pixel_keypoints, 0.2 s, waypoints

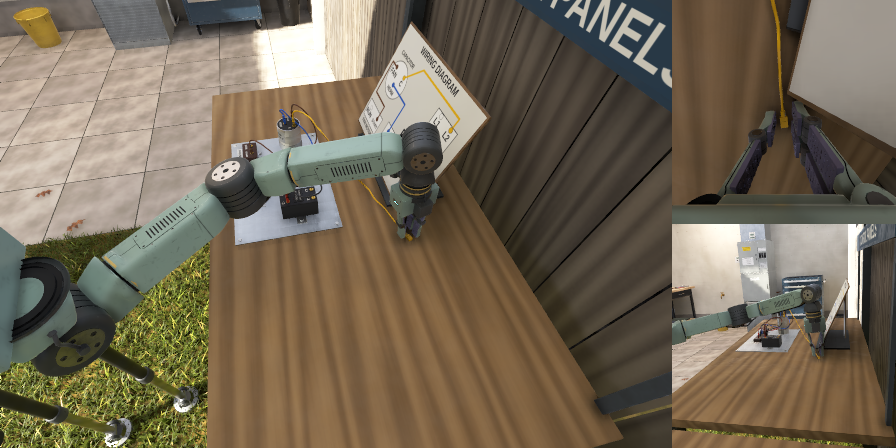R 168 11 809, 7 59 81, 91 -37 20, 19. Base. Camera 1522, -1 -62 -79

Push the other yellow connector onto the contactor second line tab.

R576459510562513509576505509 B500500500
